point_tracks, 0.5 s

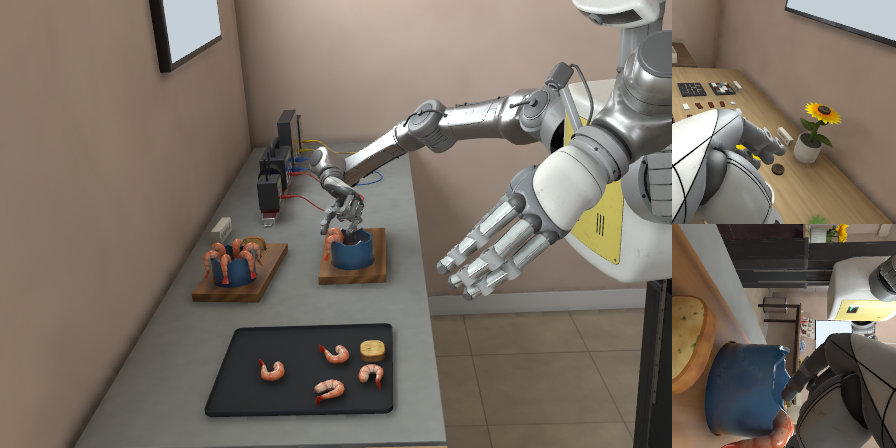R 4 16 1821, -32 82 -46, 81 -1 -59, 37, tips 12 14 134, 16 87 136, 7 47 80, -11 44 71. L 140 22 782, -65 55 52, 37 -38 85, 104, tips 9 10 133, 25 -112 135, 6 -113 135, -11 -113 131. Camera 756, -7 -93 -36
0: (351.9, 190.3, 1.876)
1: (327.3, 229.6, 1.837)
2: (346.1, 229.4, 1.804)
3: (0.012, 0.014, 0.134)
4: (0.016, 0.087, 0.136)
5: (0.007, 0.047, 0.080)
6: (-0.011, 0.044, 0.071)
10: (559.0, 178.0, 0.719)
11: (478.9, 221.9, 0.834)
12: (453.8, 269.2, 0.729)
13: (0.009, 0.010, 0.133)
14: (0.025, -0.112, 0.135)
15: (0.006, -0.113, 0.135)
16: (-0.011, -0.113, 0.131)

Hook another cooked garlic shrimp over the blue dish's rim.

0: (351.1, 174.8, 1.849)
1: (326.4, 214.4, 1.810)
2: (345.7, 213.9, 1.776)
4: (0.016, 0.088, 0.136)
10: (559.0, 178.0, 0.719)
11: (478.9, 221.7, 0.834)
12: (453.8, 269.2, 0.729)
